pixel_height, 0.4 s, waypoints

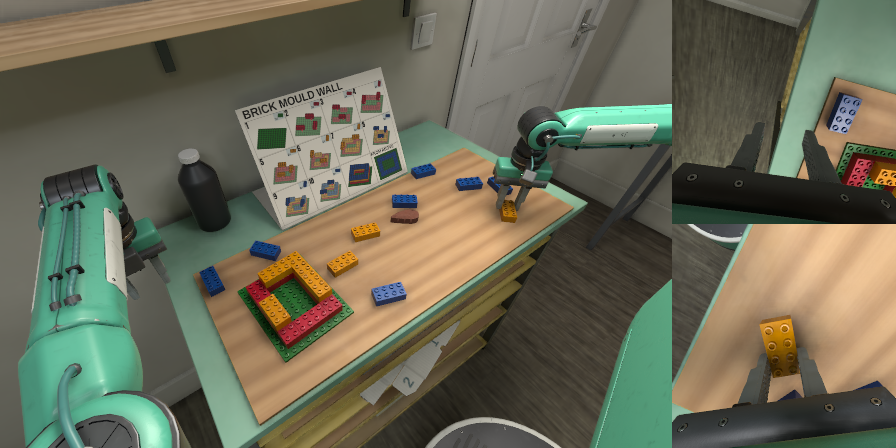R 414 570 640, 0 100 -1, -98 0 22, 30. L -359 490 360, 0 100 0, 79 0 62, 44. Camera 600, -3 70 72, 100 4 0

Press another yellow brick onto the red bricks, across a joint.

R506201038500501500490 L148283109
